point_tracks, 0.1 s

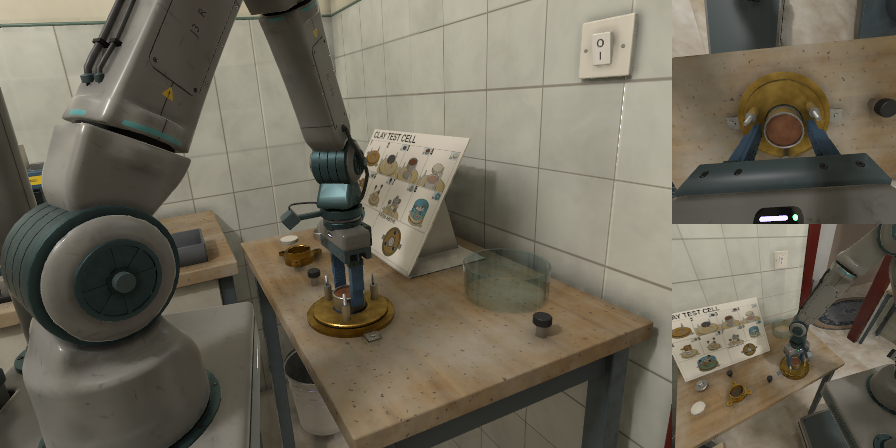R 21 115 730, 9 95 29, -37 -24 90, 64. Base. Camera 372, -9 -95 -30
0: (341.7, 223.5, 0.695)
1: (357.5, 299.2, 0.692)
2: (338.3, 280.8, 0.768)
base: (0.000, 0.000, 0.000)

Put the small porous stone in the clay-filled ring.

0: (339.4, 205.7, 0.689)
1: (355.4, 281.9, 0.686)
2: (336.2, 265.0, 0.762)
